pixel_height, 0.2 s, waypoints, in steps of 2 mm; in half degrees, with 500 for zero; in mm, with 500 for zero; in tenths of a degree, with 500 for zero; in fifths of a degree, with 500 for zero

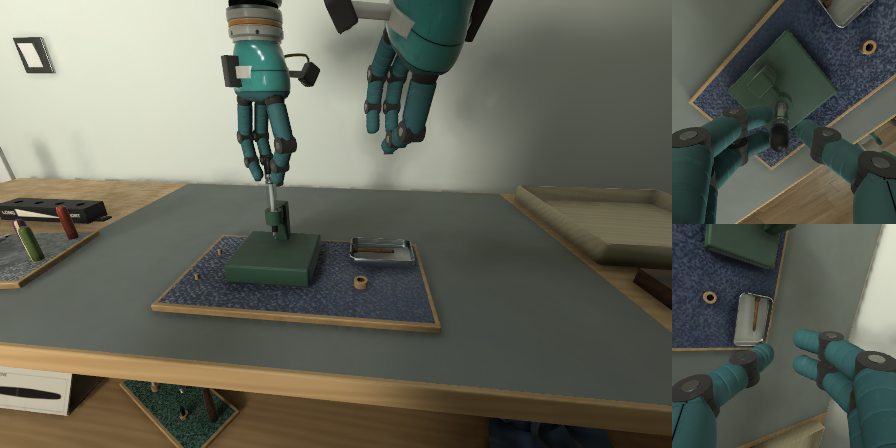R 58 42 342, -13 82 56, -16 -57 80, 14, tips 0 -17 146, 12 15 147, -12 15 146. L -88 98 383, 0 100 1, 62 0 -79, 18, tips 0 18 146, 12 -17 147, -12 -17 146. Base. Head 8 25. Camera 1058, 0 42 91, 100 0 0

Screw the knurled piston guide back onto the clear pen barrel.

R386130508500500500501t500500500i500501500m500500500 L271170480500440500501t500500500i500500500m500500500 B500500500
